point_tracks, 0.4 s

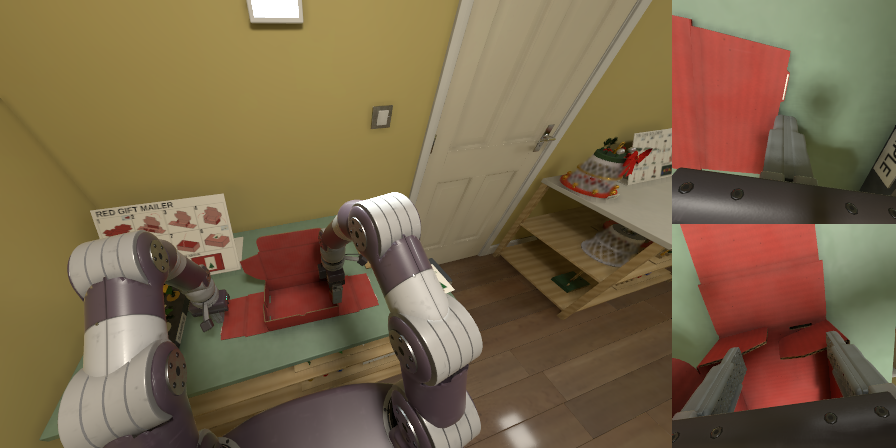R -7 211 742, 1 77 63, 23 62 -75, 83. L -379 305 732, -5 73 68, -97 12 -20, 0. Base. Camera 724, 0 -75 -66
0: (332.3, 262.6, 0.666)
1: (329.6, 274.3, 0.781)
2: (336.5, 300.1, 0.703)
10: (206.5, 298.0, 0.650)
11: (215.8, 317.1, 0.730)
12: (222.4, 315.9, 0.734)
base: (0.000, 0.000, 0.000)

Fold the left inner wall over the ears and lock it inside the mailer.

0: (332.4, 265.6, 0.672)
1: (329.6, 276.3, 0.788)
2: (336.4, 302.5, 0.710)
10: (205.9, 294.9, 0.641)
11: (216.2, 314.4, 0.722)
12: (222.8, 313.0, 0.726)
